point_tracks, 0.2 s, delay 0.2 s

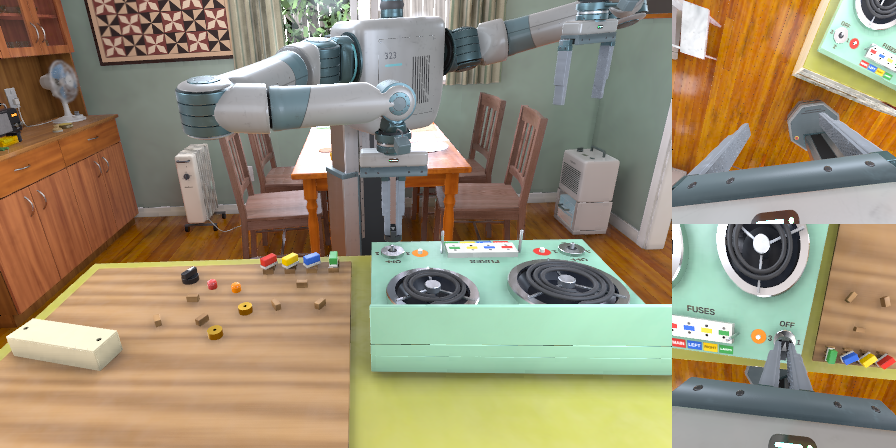R 119 8 925, 5 91 40, -100 2 9, 12. L 582 -306 1062, 5 91 40, -89 23 -40, 128. Base. Camera 507, -5 -91 -40
0: (392.1, 171.6, 0.877)
1: (399.7, 226.7, 0.924)
2: (384.4, 227.0, 0.927)
10: (586.7, 41.2, 1.013)
11: (556.9, 98.9, 1.032)
12: (597.9, 91.8, 1.092)
base: (0.000, 0.000, 0.000)

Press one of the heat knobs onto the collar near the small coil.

0: (391.3, 174.4, 0.880)
1: (396.1, 229.2, 0.927)
2: (386.5, 229.4, 0.929)
10: (586.6, 41.1, 1.013)
11: (556.8, 98.8, 1.032)
12: (597.8, 91.7, 1.092)
